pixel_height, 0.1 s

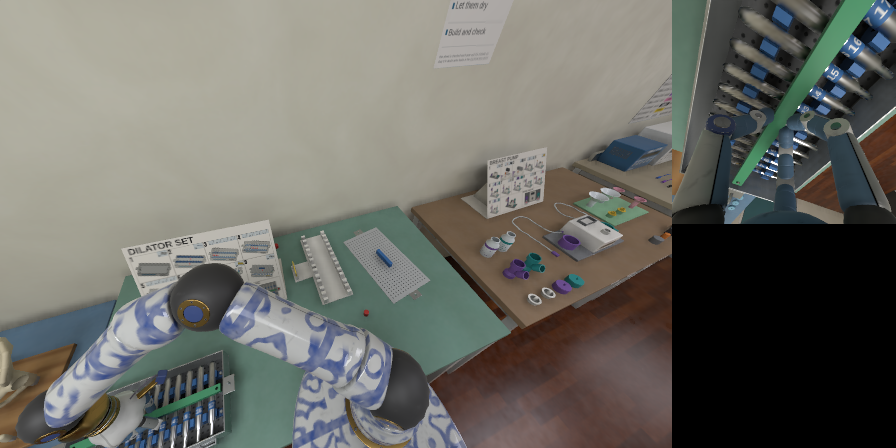R -451 716 59, -2 100 4, 35 4 -93, 13, tips 0 -21 146, 8 7 142, -8 8 143. Base. Camera 769, 0 70 72, 100 0 0

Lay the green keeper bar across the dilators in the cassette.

R149419050500500500487t500519490i502489498m500487496
